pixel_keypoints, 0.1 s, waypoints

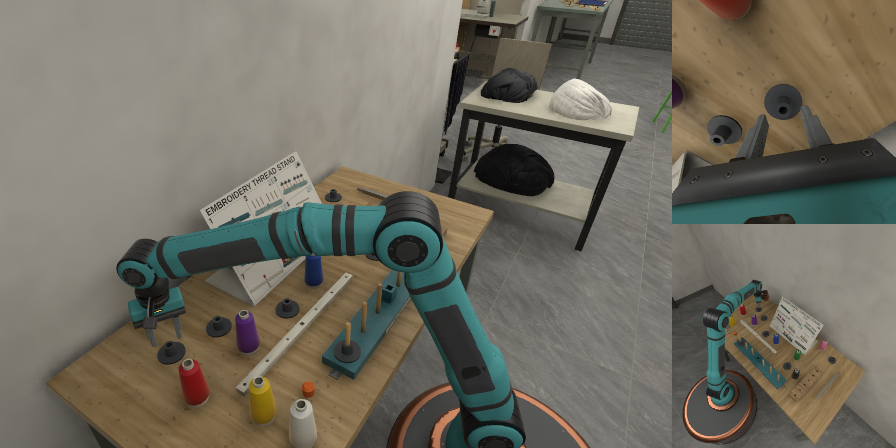R -404 267 1053, -1 82 57, -89 25 -38, 46. Base. Camera 883, 1 -82 -57

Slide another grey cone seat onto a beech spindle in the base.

R320617507345665505319678508 B500500500
